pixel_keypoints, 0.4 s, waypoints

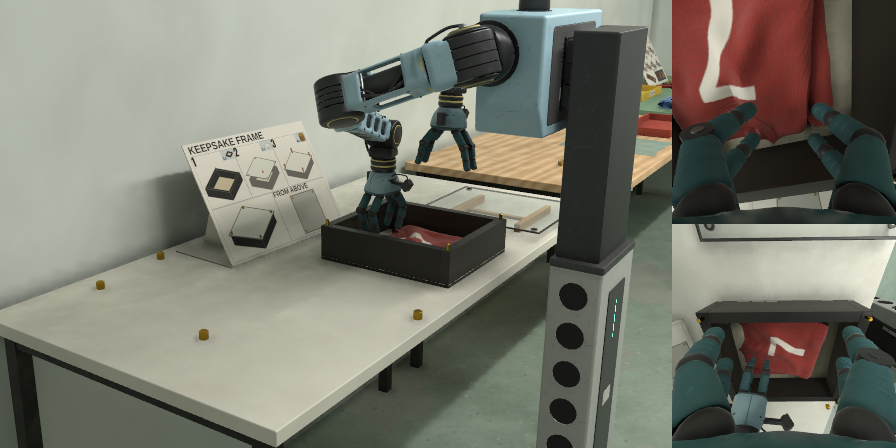R 269 -152 2004, -5 97 23, 82 17 -54, 112, tips 19 -66 131, 19 66 131, -19 66 131, -19 -66 131. L 110 2 1946, 0 95 30, -76 19 -62, 54, tips 19 35 131, 19 -35 131, -19 -35 131, -19 35 131. Base. Camera 1446, 0 -96 -30

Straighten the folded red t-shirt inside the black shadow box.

R612333500584401500632411500t500501500i500500500m500500499r500500500 L543425496529502496555493496t500500500i500500500m500500500r500500500 B500500500
